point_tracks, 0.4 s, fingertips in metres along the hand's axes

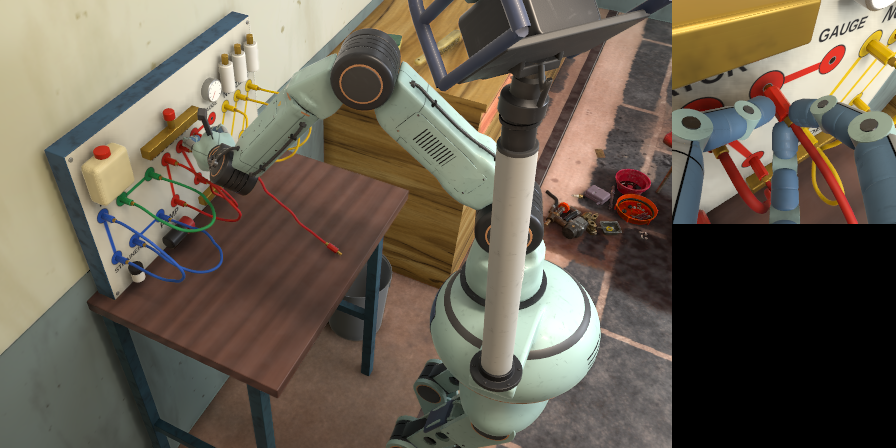R -294 -186 1463, -40 -35 85, 89 8 45, 8, tips 0 -16 147, 11 6 146, -6 4 144. Base. Camera 1948, 1 -72 -70
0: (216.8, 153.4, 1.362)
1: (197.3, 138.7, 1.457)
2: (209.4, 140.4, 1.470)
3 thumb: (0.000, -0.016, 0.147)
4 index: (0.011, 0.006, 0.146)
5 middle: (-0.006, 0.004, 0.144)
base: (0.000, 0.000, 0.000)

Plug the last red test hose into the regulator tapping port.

0: (211.6, 151.5, 1.366)
1: (193.9, 137.3, 1.463)
2: (202.7, 138.5, 1.472)
4 index: (0.001, 0.002, 0.141)
5 middle: (0.006, -0.005, 0.135)
